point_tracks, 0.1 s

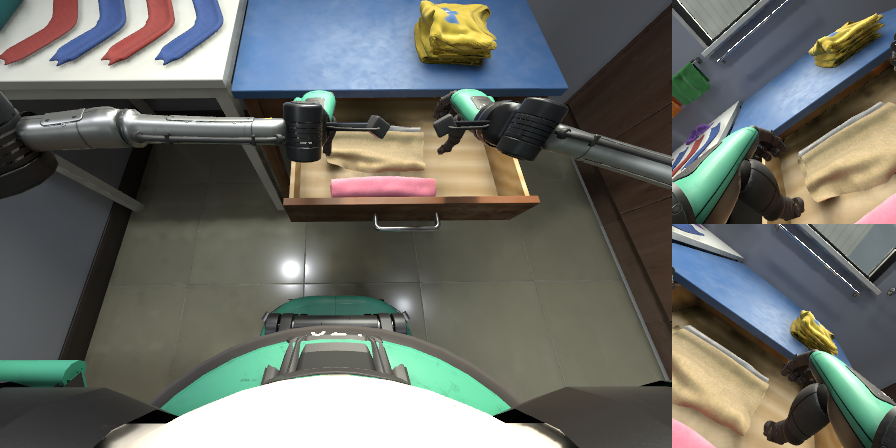R 228 -201 522, -5 13 99, 0 -99 13, 67, tips 15 5 124, 21 88 125, 4 88 125, -13 88 122, -28 91 109. L -17 -199 522, 5 13 99, 0 99 -13, 68, tips 15 -5 124, 21 -88 125, 4 -88 126, -13 -88 122, -27 -89 109. Base. Head 0 56. Camera 1178, 0 -36 -93
0: (475.1, 93.5, 0.403)
1: (441.4, 149.3, 0.516)
2: (439.0, 111.3, 0.528)
3: (0.015, 0.005, 0.124)
4: (0.021, 0.088, 0.125)
5: (0.004, 0.088, 0.125)
6: (-0.013, 0.088, 0.122)
7: (-0.028, 0.091, 0.109)
10: (320.7, 94.9, 0.403)
11: (327.0, 150.6, 0.516)
12: (327.1, 112.3, 0.528)
13: (0.015, -0.005, 0.124)
14: (0.021, -0.088, 0.125)
15: (0.004, -0.088, 0.126)
16: (-0.013, -0.088, 0.122)
17: (-0.027, -0.089, 0.109)
base: (0.000, 0.000, 0.000)
head: (-0.001, 0.976)

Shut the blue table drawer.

0: (479.8, 88.3, 0.393)
1: (444.3, 145.9, 0.507)
2: (441.9, 107.2, 0.517)
4: (0.021, 0.089, 0.125)
5: (0.004, 0.087, 0.125)
10: (319.6, 90.4, 0.394)
11: (325.8, 147.9, 0.508)
12: (326.0, 108.5, 0.518)
13: (0.015, -0.005, 0.125)
15: (0.004, -0.089, 0.126)
17: (-0.028, -0.090, 0.109)
head: (-0.001, 0.975)
